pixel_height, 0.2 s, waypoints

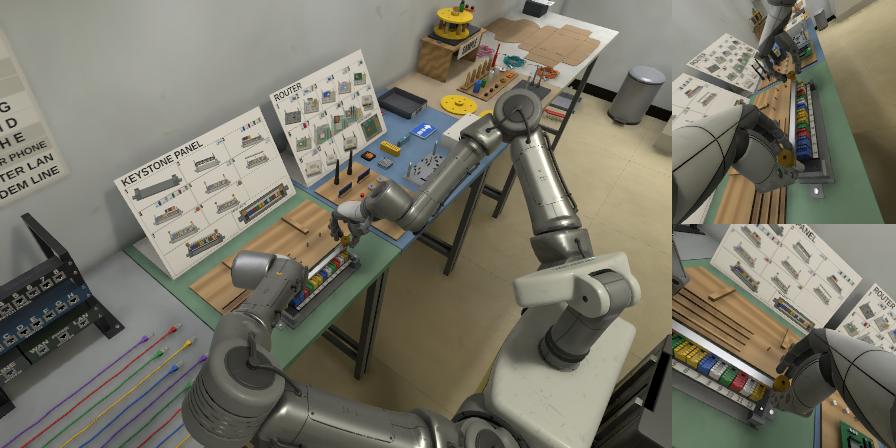R 66 901 844, 1 100 1, -75 0 67, 28, tips 15 28 134, 25 73 135, 7 73 135, -11 44 70. L -85 903 661, 0 100 -1, -26 -1 -97, 27, tips 15 -29 134, 25 -72 135, 7 -72 135, -11 -44 66. Base. Camera 995, 3 71 71, 100 -5 0

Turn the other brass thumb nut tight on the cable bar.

R344238094499475501500t500500501i500500500m500500500r500499501 L283292093501475501501t500500500i500499500m500500500r500501504 B500500500
